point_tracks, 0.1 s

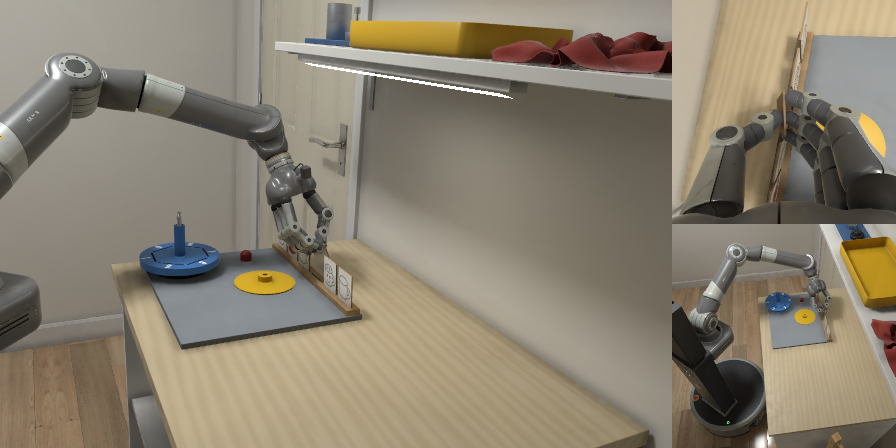R -47 39 1353, 41 91 -5, -82 34 -47, 0, tips 0 -13 175, 30 10 178, 0 9 179, -30 9 178. Base. Camera 541, 5 -95 -29
0: (291.4, 191.1, 1.359)
1: (317.3, 239.0, 1.358)
2: (309.7, 242.3, 1.348)
3: (0.000, -0.013, 0.175)
4: (0.030, 0.010, 0.178)
5: (0.000, 0.009, 0.179)
6: (-0.030, 0.009, 0.178)
base: (0.000, 0.000, 0.000)

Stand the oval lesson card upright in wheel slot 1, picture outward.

0: (283.8, 179.5, 1.341)
1: (309.3, 228.5, 1.340)
2: (301.4, 231.6, 1.331)
3: (0.000, -0.009, 0.173)
4: (0.030, 0.007, 0.177)
5: (0.000, 0.005, 0.176)
6: (-0.030, 0.007, 0.177)
